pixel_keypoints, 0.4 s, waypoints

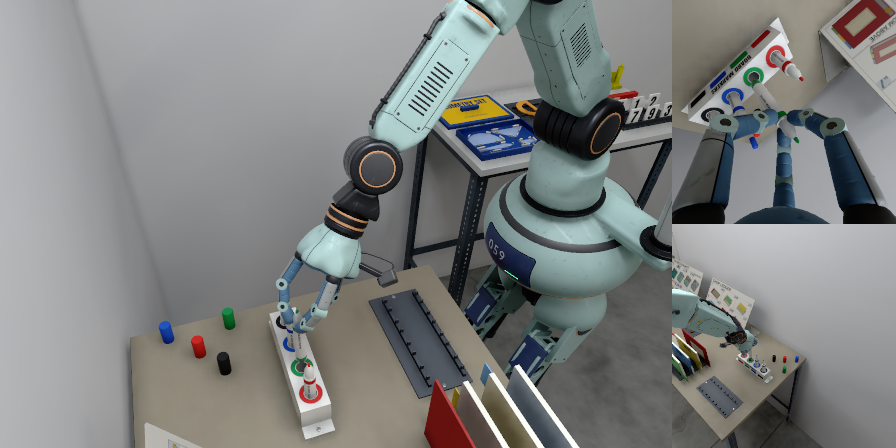R -53 141 775, -41 89 21, -59 -8 -80, 12, tips 0 -16 144, 10 7 146, -12 7 146. Base. Camera 759, 0 -77 -63

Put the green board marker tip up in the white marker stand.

R502547499469649497460649511t500504498i479494488m518497491
